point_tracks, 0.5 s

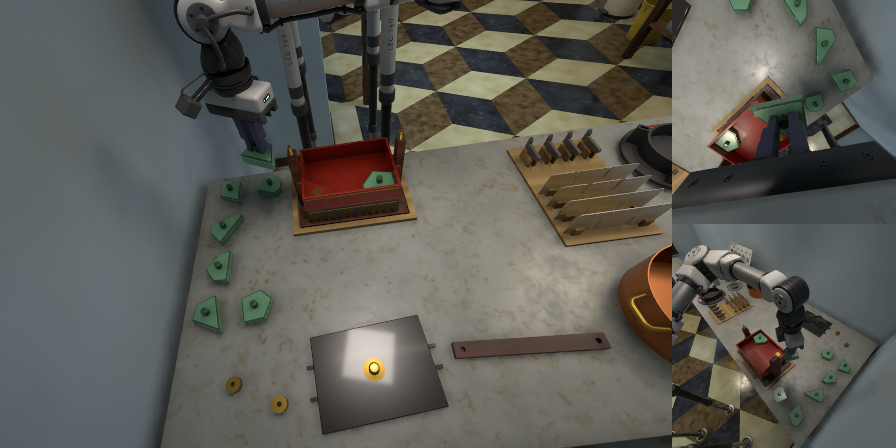R -151 -151 572, 9 57 82, -92 -27 28, 14. Base. Camera 623, -9 -56 -83
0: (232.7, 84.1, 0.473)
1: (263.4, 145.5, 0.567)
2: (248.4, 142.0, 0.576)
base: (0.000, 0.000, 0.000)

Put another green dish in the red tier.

0: (293.9, 60.5, 0.527)
1: (306.7, 121.4, 0.620)
2: (304.5, 115.7, 0.631)
